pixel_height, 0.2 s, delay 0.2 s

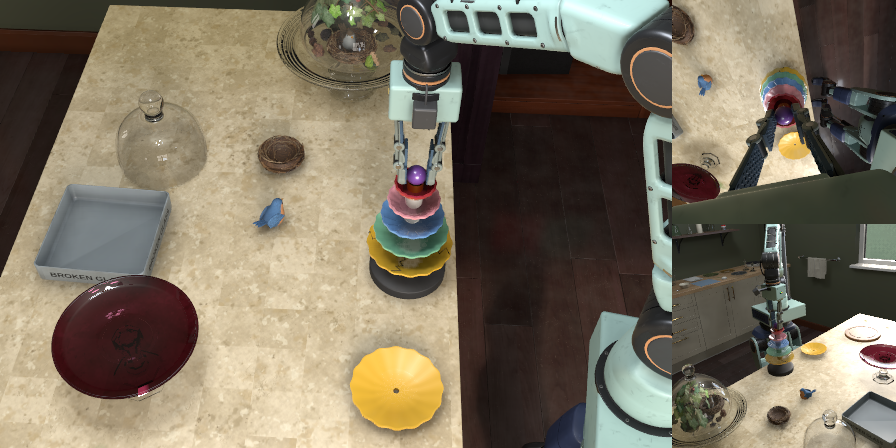R 117 897 861, 0 100 0, 100 0 -6, 29. Base. Camera 1143, 0 77 64, 100 0 0

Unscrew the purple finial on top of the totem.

R417168246500390500493 B500500500
